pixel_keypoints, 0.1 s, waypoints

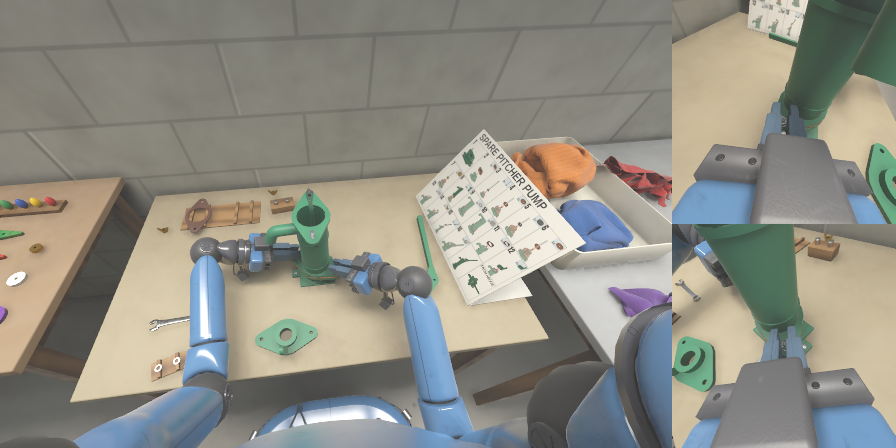R 2 115 735, -75 -6 66, 53 -66 54, 12. L -116 78 767, 91 3 41, 25 75 -62, 12. Base. Camera 716, 0 -63 -78

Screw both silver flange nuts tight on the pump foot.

R535578494497567504502557496 L414536508459544505458534497 B500500500
